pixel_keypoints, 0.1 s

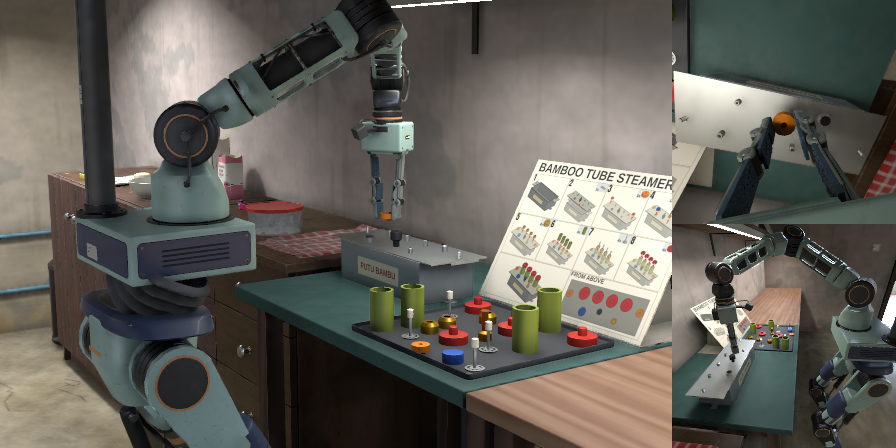R 108 -32 2081, 1 99 17, -85 -8 53, 30. Base. Camera 1283, -1 -98 -17

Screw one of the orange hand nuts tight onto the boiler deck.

R542385524551468526533467522 B500500500
